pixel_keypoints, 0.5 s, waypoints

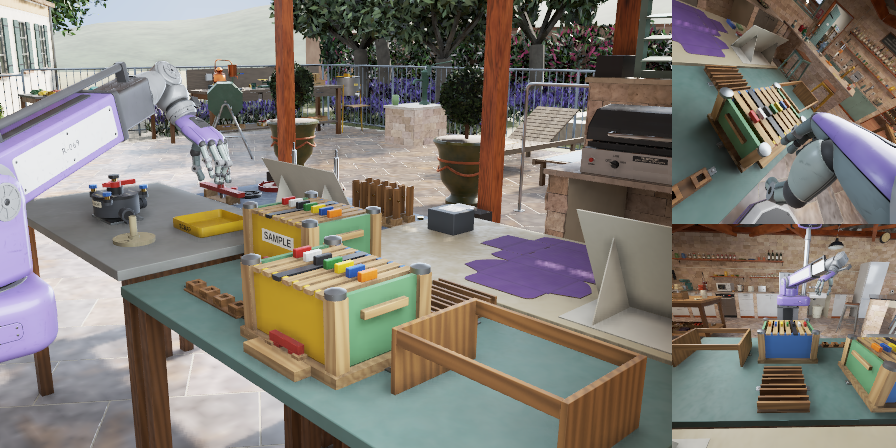R -270 -104 1466, 0 97 25, 88 12 -46, 50, tips 15 19 122, 21 86 123, 4 81 123, -13 84 120, -28 84 106. Base. Camera 1398, 0 -97 -25

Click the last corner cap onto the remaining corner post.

R384408472375488478399496467t500494500i500497500m500502500r500500500l500500500 B500500500
